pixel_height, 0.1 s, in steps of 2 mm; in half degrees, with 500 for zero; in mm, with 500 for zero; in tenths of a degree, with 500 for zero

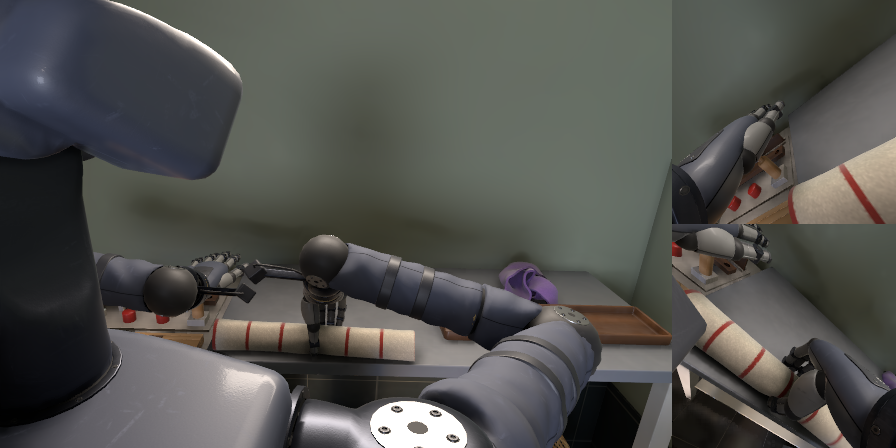R -28 439 647, 0 100 0, -3 0 100, 38, tips 16 16 125, 21 70 126, 4 69 125, -13 68 122, -28 65 109. L -210 422 729, 2 88 47, -3 47 -88, 30, tips 56 -104 74, 27 -144 97, 4 -153 102, -17 -145 97, -40 -123 85. Base. Camera 1320, 1 33 94, 100 -2 0

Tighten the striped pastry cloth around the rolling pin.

R314330445500500500485t501524495i500488497m500495498r501496499l500500500 L222302449500500500501t500500500m500500500l500500500 B500500500
